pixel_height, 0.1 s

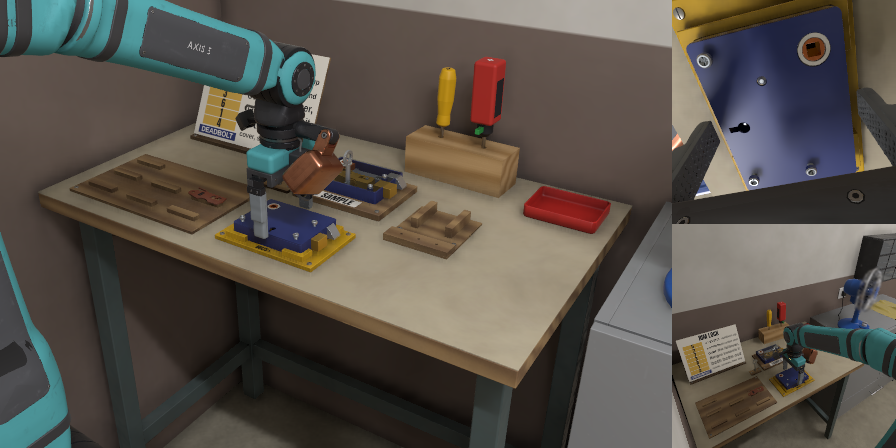R -80 546 1043, 0 100 0, 55 0 84, 105. Camera 582, 0 47 88, 100 0 0

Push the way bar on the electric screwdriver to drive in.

R283213036500500500505
